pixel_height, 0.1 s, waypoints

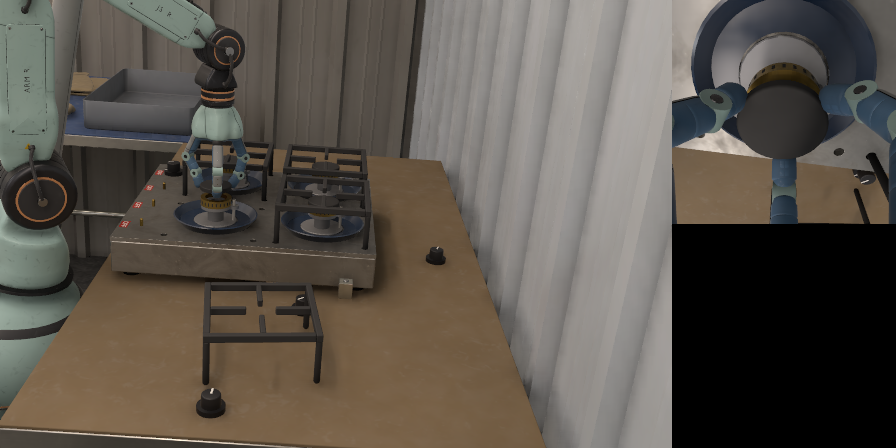R -186 504 1416, 0 100 0, 94 0 -35, 52, tips 0 -34 147, 28 17 146, -31 18 147. Base. Camera 659, 3 37 93, 100 -7 0

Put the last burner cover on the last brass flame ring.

R215183153501500500485t500513496i483490494m517490494 B500500500
